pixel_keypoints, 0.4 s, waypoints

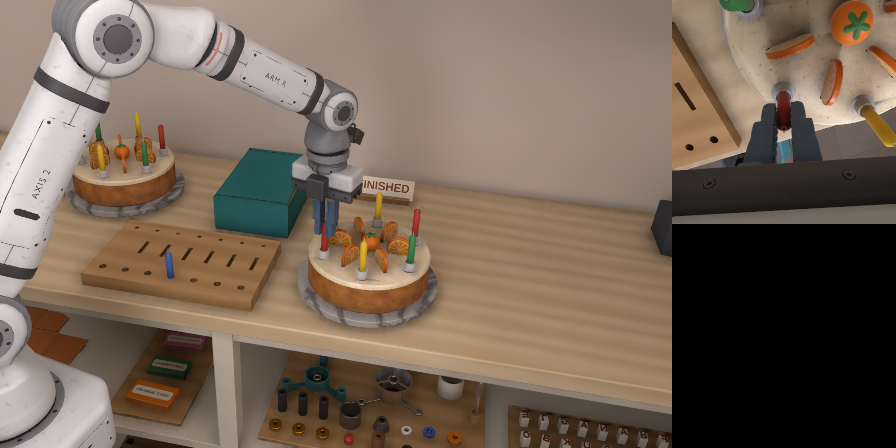R -19 7 1177, -4 86 51, 89 26 -37, 11. Base. Camera 752, 4 -86 -52

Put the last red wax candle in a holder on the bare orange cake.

R491411500477500502499510498
